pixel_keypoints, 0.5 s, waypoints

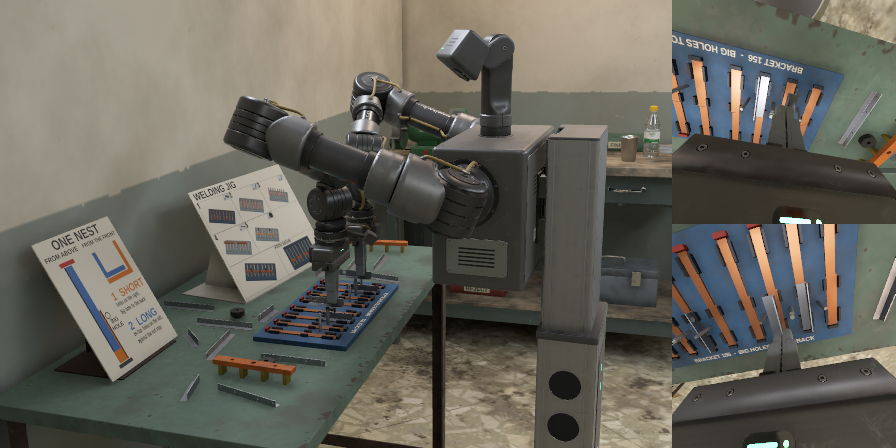R 59 109 1899, 3 97 25, 34 -24 91, 0. L -7 157 1719, 3 97 24, -34 24 -91, 0. Base. Camera 655, -3 -97 -24

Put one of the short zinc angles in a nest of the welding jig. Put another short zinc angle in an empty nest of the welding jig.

R523513504522587504525583504 L494548504494629504497625504 B500500500
